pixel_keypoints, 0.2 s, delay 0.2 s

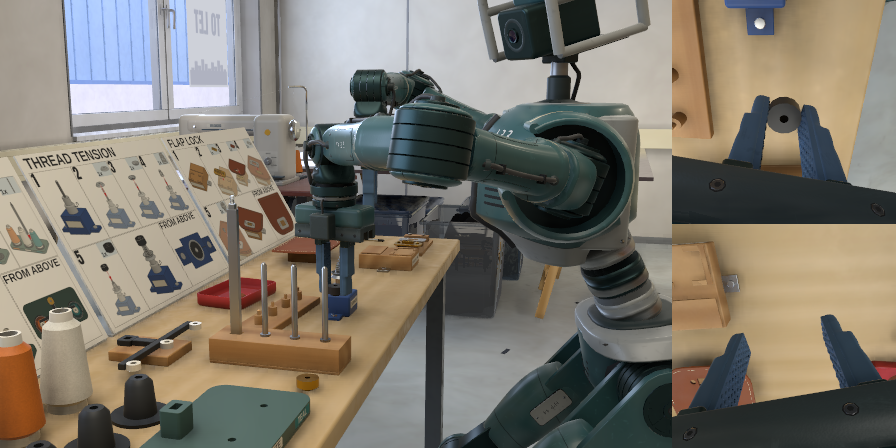R 64 -45 1424, 1 98 18, -13 17 -98, 58. L -1 91 1131, 2 98 18, 87 7 -49, 25. Base. Camera 358, -1 -98 -17

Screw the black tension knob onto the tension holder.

R533367500 L498414537507529543495528531 B500500500
